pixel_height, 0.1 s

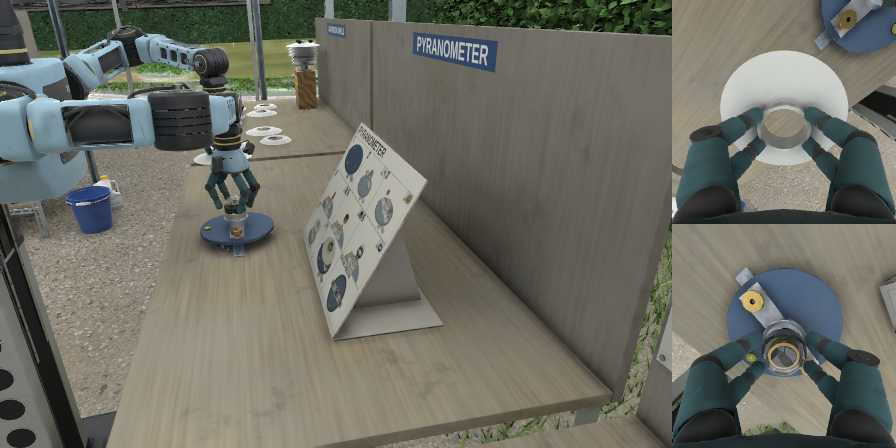R -253 409 1060, -1 100 -1, 90 1 -43, 43, tips 19 -29 130, 19 30 130, -19 30 131, -19 -30 131. L -319 332 1275, 0 100 0, -55 0 -84, 40, tips 20 28 130, 19 -28 131, -19 -28 131, -19 28 131. Base. Camera 498, -1 41 91, 100 3 0

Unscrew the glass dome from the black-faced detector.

R233202089499580500501t500499500i500500500m500500500r500500500 L221147166500500500485t499475491i498538483m498538482r498462483
